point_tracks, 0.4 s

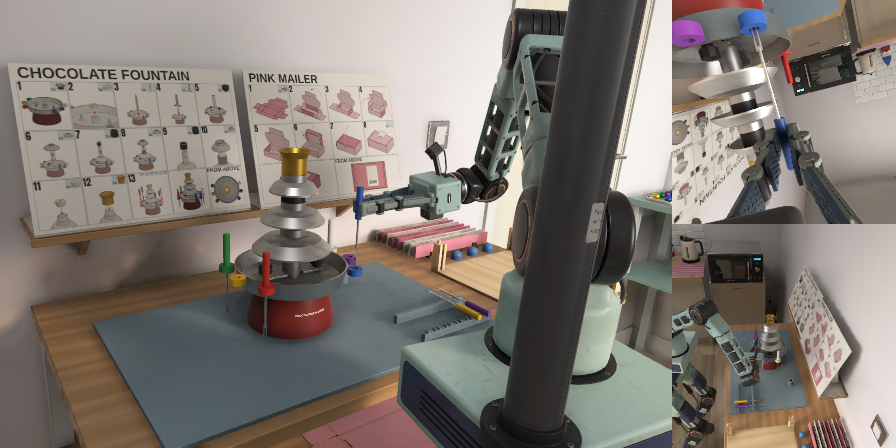R 56 -33 1025, -90 19 -38, 43 28 -86, 12. Base. Camera 1358, 5 -95 -29
0: (419.7, 194.0, 1.071)
1: (361.2, 203.0, 1.039)
2: (369.3, 207.4, 1.012)
base: (0.000, 0.000, 0.000)

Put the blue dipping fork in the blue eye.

0: (418.0, 209.2, 1.080)
1: (361.3, 219.6, 1.043)
2: (366.3, 222.6, 1.026)
